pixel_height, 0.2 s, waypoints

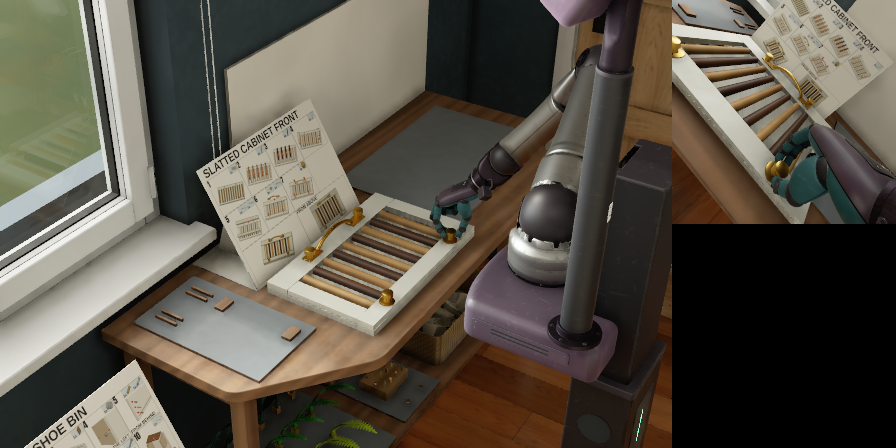R 254 1326 1974, 0 100 0, -95 0 30, 18, tips 14 28 124, 24 61 125, 6 62 125, -10 40 63, -21 39 57. Base. Camera 1382, -1 55 83, 100 1 0

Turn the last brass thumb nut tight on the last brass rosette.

R450230057500573500485t502511497i499495499m500496498r500500497l501501498 B500500500
